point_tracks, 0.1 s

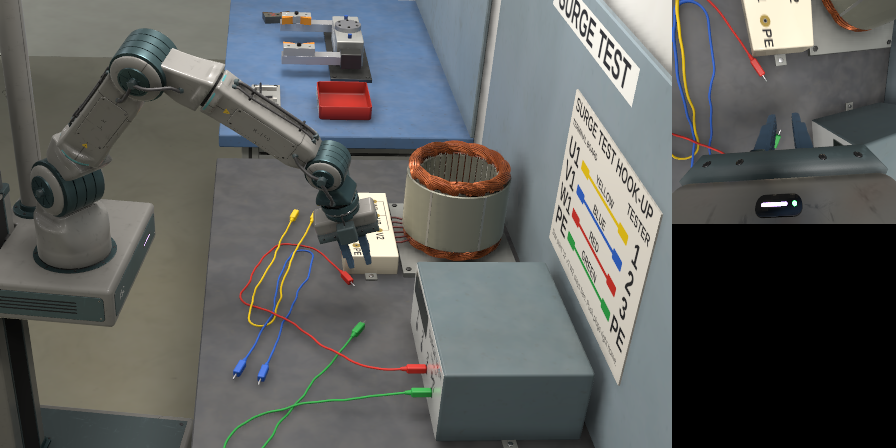R 43 65 1841, 25 74 62, 97 -22 -13, 22. Base. Camera 1115, 5 -85 -52
0: (341.8, 209.6, 1.766)
1: (347.0, 260.1, 1.844)
2: (368.6, 255.3, 1.838)
base: (0.000, 0.000, 0.000)

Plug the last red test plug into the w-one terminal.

0: (341.9, 199.8, 1.817)
1: (341.9, 254.4, 1.882)
2: (362.3, 247.5, 1.889)
